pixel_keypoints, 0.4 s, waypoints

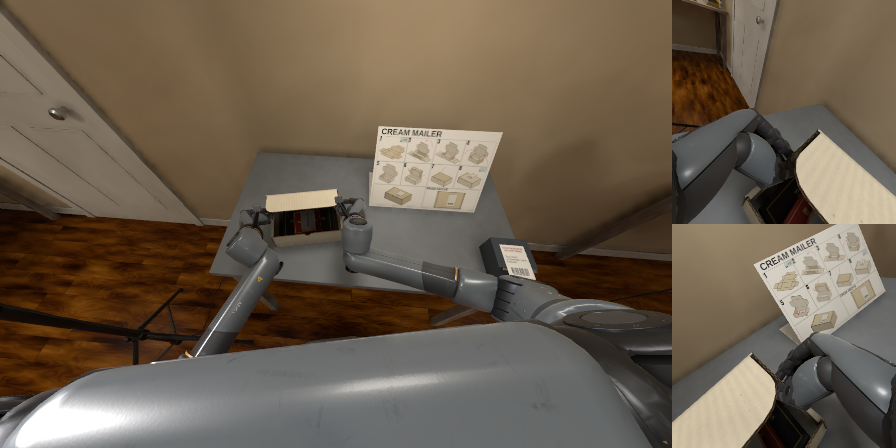R 14 -59 748, -58 -14 80, 77 -41 49, 4, tips 18 36 124, 24 56 125, 6 56 125, -13 49 121. L -222 -33 733, 43 -25 87, 89 24 -38, 4, tips 18 -34 124, 24 -54 126, 6 -53 125, -13 -48 121. Base. Head -6 58. Camera 1525, 0 -53 -85

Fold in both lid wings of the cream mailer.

R528477507500476501507470509t500500499i500501500m500501500r500502500 L403497507434485508431483503t501491498i499507498m500501500r500500500 B500500500
